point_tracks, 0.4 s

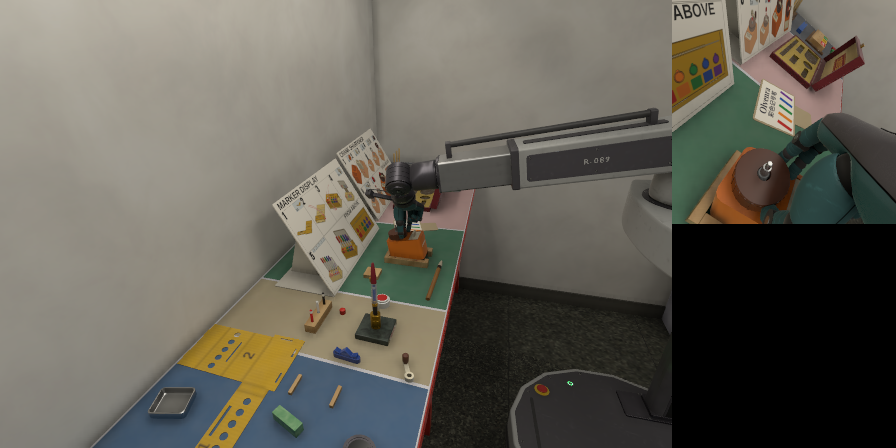R 207 23 1117, 7 91 40, 41 -39 82, 37, tips 14 22 121, 23 78 123, 6 70 121, -8 29 65, -17 31 57. Base. Camera 1413, -9 -90 -43
0: (403.0, 193.3, 1.069)
1: (400.2, 234.3, 1.093)
2: (405.2, 226.7, 1.140)
3: (0.014, 0.022, 0.121)
4: (0.023, 0.078, 0.123)
5: (0.006, 0.070, 0.121)
6: (-0.008, 0.029, 0.065)
7: (-0.017, 0.031, 0.057)
base: (0.000, 0.000, 0.000)

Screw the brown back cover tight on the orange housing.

0: (402.6, 194.1, 1.070)
1: (399.7, 233.8, 1.102)
2: (404.5, 228.4, 1.134)
3: (0.025, 0.036, 0.117)
4: (0.022, 0.068, 0.122)
5: (0.005, 0.069, 0.121)
6: (-0.008, 0.029, 0.063)
7: (-0.016, 0.031, 0.058)
